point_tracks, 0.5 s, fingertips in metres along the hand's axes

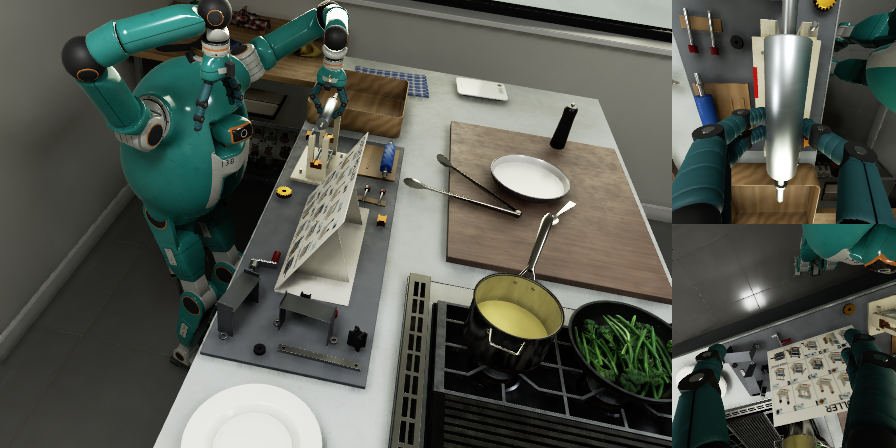R -278 -264 1368, -10 78 62, 45 -52 72, 126, tips 0 -75 146, 12 74 147, -12 74 147. L -24 -354 1817, -10 77 63, -97 -22 10, 33, tips 0 25 145, 12 -25 146, -12 -25 146. Base. Camera 1078, 10 -78 -62
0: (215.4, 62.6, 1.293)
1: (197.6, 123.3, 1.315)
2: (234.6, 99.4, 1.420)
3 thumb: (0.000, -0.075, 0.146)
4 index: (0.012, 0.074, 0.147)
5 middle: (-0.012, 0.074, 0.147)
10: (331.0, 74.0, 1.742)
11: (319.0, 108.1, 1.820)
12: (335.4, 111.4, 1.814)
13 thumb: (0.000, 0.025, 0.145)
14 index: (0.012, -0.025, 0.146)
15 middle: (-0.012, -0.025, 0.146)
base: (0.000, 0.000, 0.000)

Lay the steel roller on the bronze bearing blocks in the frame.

0: (215.3, 62.7, 1.293)
1: (197.6, 123.4, 1.315)
2: (234.5, 99.5, 1.420)
10: (329.3, 83.6, 1.763)
11: (319.7, 117.7, 1.838)
12: (331.4, 120.2, 1.834)
13 thumb: (0.000, -0.003, 0.133)
14 index: (0.012, -0.002, 0.138)
15 middle: (-0.012, -0.002, 0.138)
